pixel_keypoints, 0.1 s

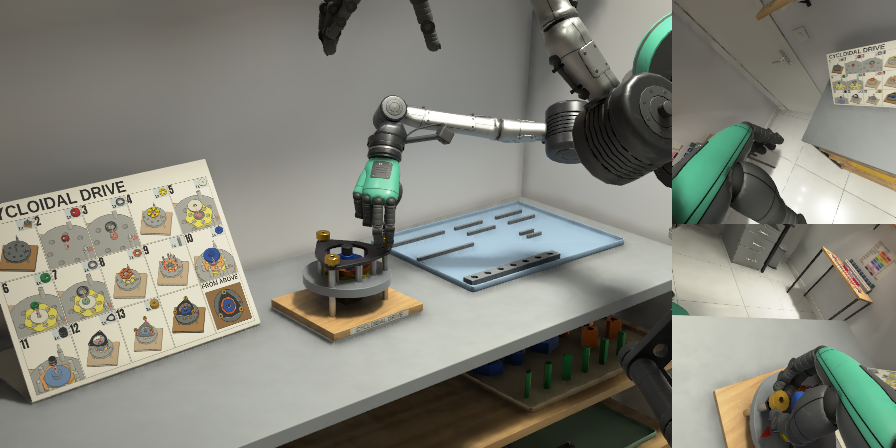R 86 25 1827, -2 94 34, -20 33 -92, 18, tips 15 30 124, 24 63 125, 6 63 125, -10 43 56, -22 41 51. L 52 -208 1198, 0 94 33, 100 -1 2, 96, tips 15 12 123, 21 -106 124, 4 -106 125, -13 -107 122, -28 -104 102. Base. Camera 1572, 0 -94 -34

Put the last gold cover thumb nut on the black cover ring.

R550422500549517496546524504t502516496i499493498m499494498r500500500l500500500 L546103500 B500500500
